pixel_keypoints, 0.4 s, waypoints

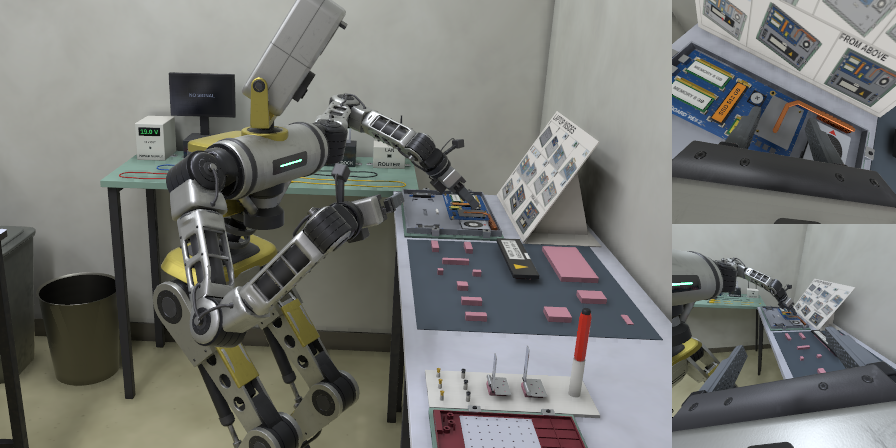R 64 -35 1371, 37 -21 90, 88 -22 -42, 110. L 359 -66 1947, 67 64 38, 22 32 -92, 63. Base. Camera 1415, 2 -95 -32

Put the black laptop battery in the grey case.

R510491500 L609424479638481460640468461 B500500500
